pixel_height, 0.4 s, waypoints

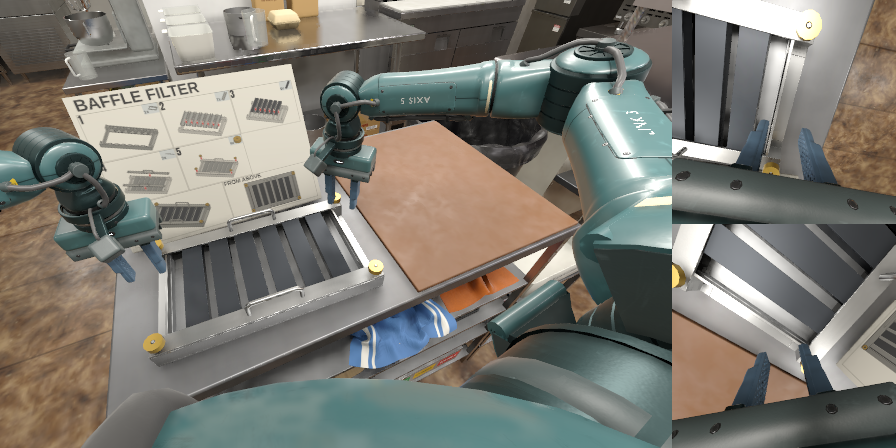R 13 404 459, 0 100 0, -94 0 34, 36. L -311 402 286, 1 100 -1, -93 0 -38, 36. Base. Head -30 46. Camera 491, 0 72 69, 100 0 0

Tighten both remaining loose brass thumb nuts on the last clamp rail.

R334186088500419500500 L144252090499411501500
